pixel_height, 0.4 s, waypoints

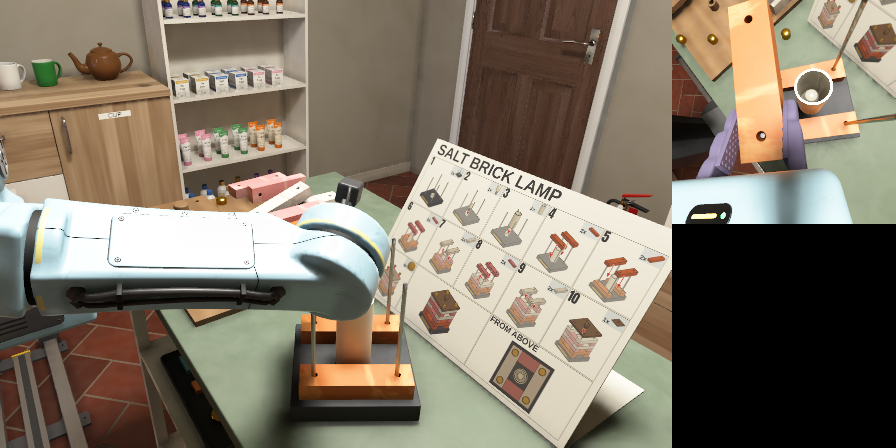R -1 347 526, -1 61 79, 100 0 2, 40. Base. Camera 544, 1 46 89, 100 -2 0

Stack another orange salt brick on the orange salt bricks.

R328322130500500500490 B500500500
